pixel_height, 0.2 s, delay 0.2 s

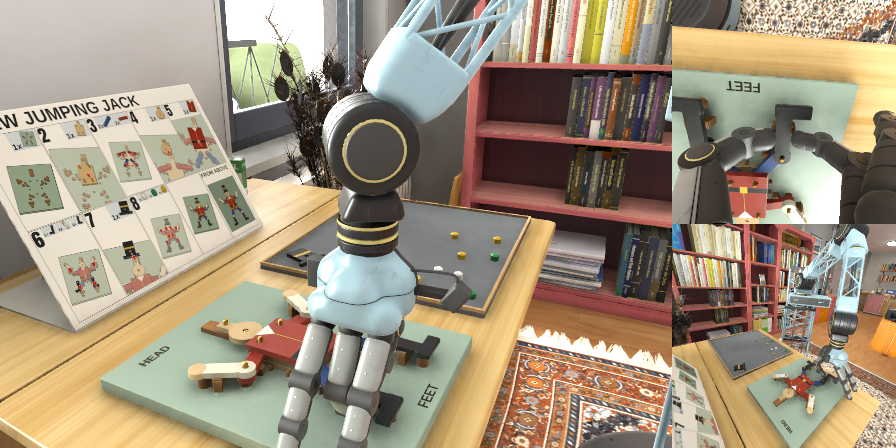R 27 378 480, 0 100 0, -44 0 -90, 17, tips 0 -21 158, 30 115 164, 0 19 160, -30 116 164. Base. Camera 421, 0 35 94, 100 1 0

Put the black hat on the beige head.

R362368067500501500513t500492500i500508494m500508500r500508494 B500500500
